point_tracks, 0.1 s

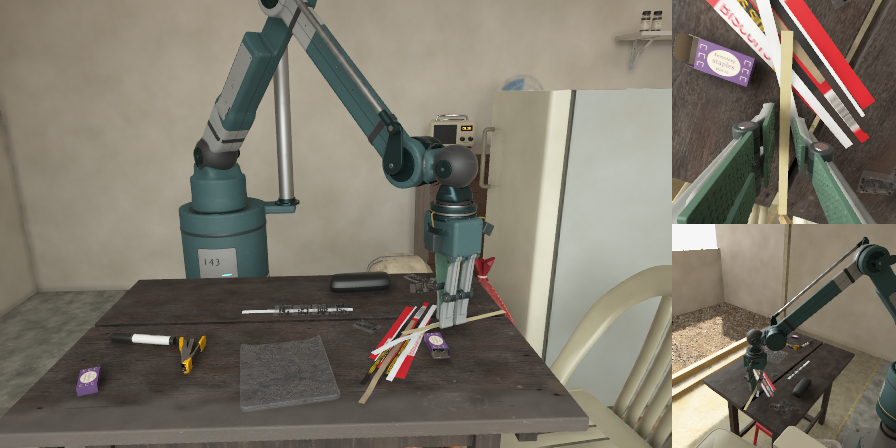R 233 182 982, 2 96 27, -39 -24 89, 22. Camera 474, -2 -96 -27
0: (449.8, 256.2, 0.949)
1: (453.3, 314.8, 0.963)
2: (441.1, 306.5, 1.001)

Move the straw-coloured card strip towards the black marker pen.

0: (449.7, 258.4, 0.951)
1: (453.2, 316.8, 0.964)
2: (441.0, 308.5, 1.002)
